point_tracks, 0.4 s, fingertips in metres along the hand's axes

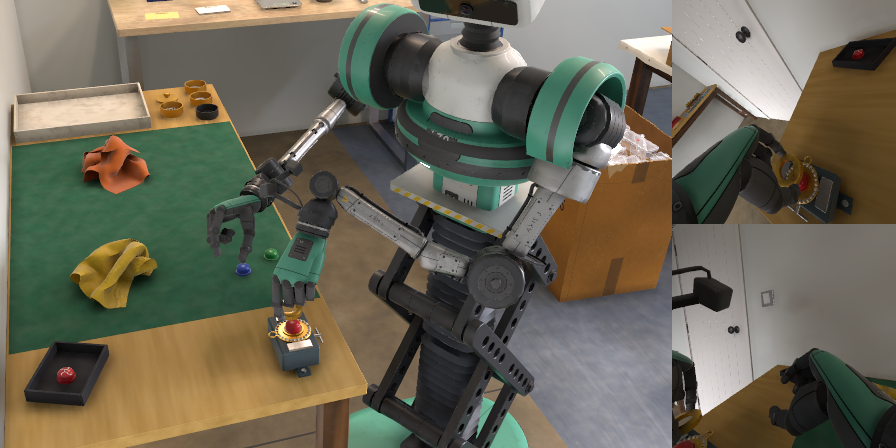R -197 54 1500, 2 92 -39, -79 -23 -57, 21, tips 15 22 124, 15 73 126, 6 43 74, -10 40 66, -22 39 60. L -83 145 1424, -5 83 55, 38 -49 78, 26, tips 16 -19 124, 16 -76 125, 6 -45 62, -10 -43 56, -22 -42 51. Base. Camera 983, 2 -85 -53
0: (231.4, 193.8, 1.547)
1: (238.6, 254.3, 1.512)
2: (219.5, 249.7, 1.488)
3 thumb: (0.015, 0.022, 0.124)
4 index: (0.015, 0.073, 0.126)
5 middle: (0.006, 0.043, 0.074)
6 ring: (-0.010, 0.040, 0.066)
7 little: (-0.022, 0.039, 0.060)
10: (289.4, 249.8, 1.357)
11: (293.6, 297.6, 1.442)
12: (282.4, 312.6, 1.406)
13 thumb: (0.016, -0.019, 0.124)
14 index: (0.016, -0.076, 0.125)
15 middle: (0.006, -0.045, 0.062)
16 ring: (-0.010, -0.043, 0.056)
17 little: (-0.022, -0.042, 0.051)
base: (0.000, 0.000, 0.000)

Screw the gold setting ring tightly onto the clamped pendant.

0: (231.6, 194.0, 1.547)
1: (238.4, 254.6, 1.512)
2: (219.3, 249.9, 1.489)
7 little: (-0.021, 0.039, 0.060)
10: (290.5, 257.1, 1.374)
11: (295.5, 306.7, 1.451)
12: (288.6, 317.1, 1.426)
13 thumb: (0.017, -0.038, 0.120)
14 index: (0.017, -0.057, 0.122)
16 ring: (-0.010, -0.042, 0.056)
17 little: (-0.021, -0.041, 0.052)
